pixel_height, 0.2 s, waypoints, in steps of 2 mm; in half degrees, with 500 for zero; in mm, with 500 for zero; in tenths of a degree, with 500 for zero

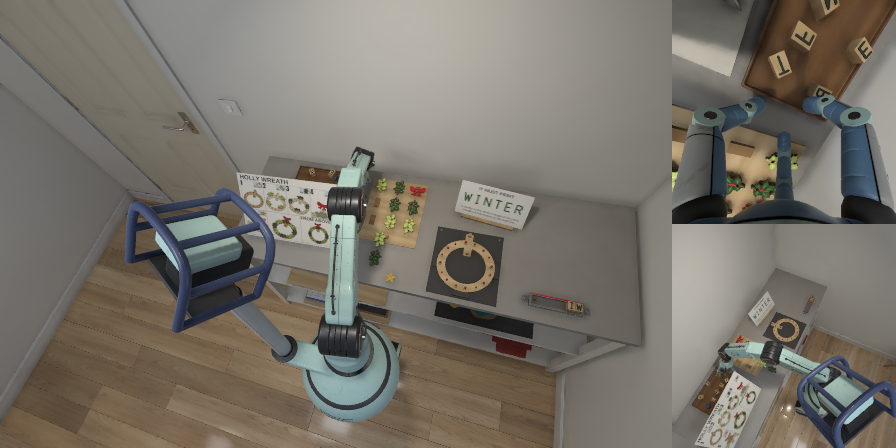R -153 1341 903, -24 95 18, 32 -9 94, 50, tips 0 -33 146, 29 16 147, -29 17 147. Base. Camera 2266, -15 87 47, 99 17 0

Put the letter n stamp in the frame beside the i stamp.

R353185462500500500499t500500500i500500500m501500500 B501525500
